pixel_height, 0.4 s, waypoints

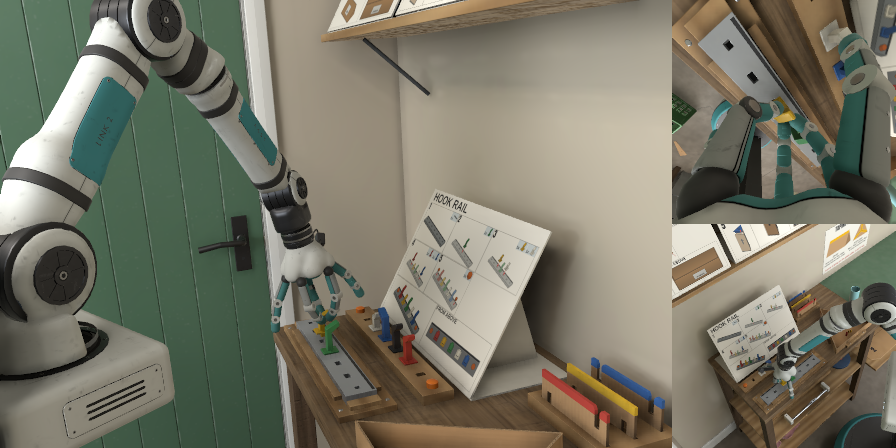R -60 465 1150, 21 98 4, 33 -3 -94, 13, tips 0 -14 147, 89 -29 145, 8 12 146, -8 11 147, -91 -30 144. Base. Camera 548, -2 24 97, 100 7 0

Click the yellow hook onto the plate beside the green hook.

R322316077500504500487t500508496i501500500m498493497r503492496l502501501
